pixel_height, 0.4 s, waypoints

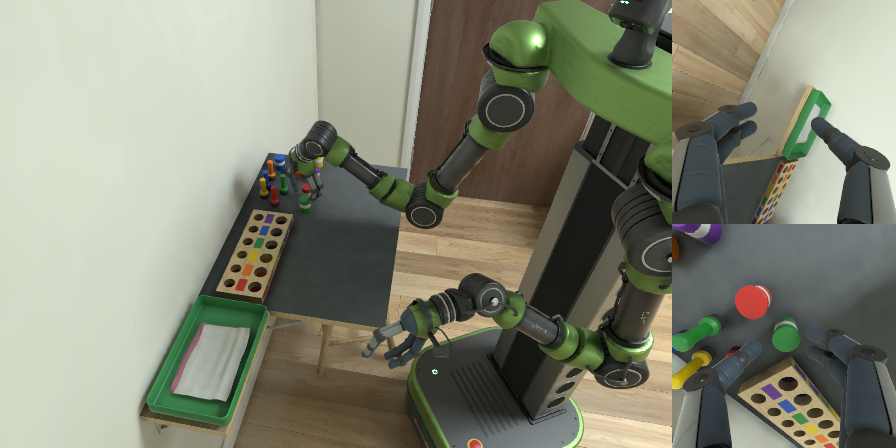R -96 972 1163, 0 100 0, 77 0 -64, 49, tips 0 -34 145, 12 33 147, -12 33 147. L 92 883 545, -67 71 -23, -67 -71 -23, 60, tips 0 39 145, 12 -38 146, -12 -38 147. Base. Camera 1045, 0 69 72, 100 0 0

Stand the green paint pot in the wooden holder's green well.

R303198046500500500501t500499500i500500500m500500500 L380354162500500500501t500500500i500500500m500500500 B500500500
